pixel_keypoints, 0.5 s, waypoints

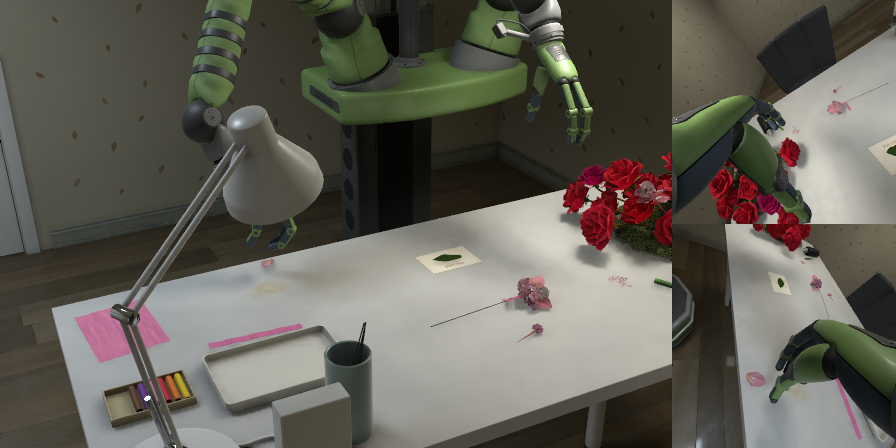R -140 31 1586, -7 89 45, 97 16 -17, 29, tips 14 19 147, 23 63 143, 6 63 144. L 404 -182 1585, 4 90 44, -40 -39 83, 118, tips 15 27 141, 23 -110 144, 6 -110 144. Camera 776, -4 -90 -43

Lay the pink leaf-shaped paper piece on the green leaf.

R438466530421548527449552530t500500500i500500500m500500500 L718260500691338500737370500
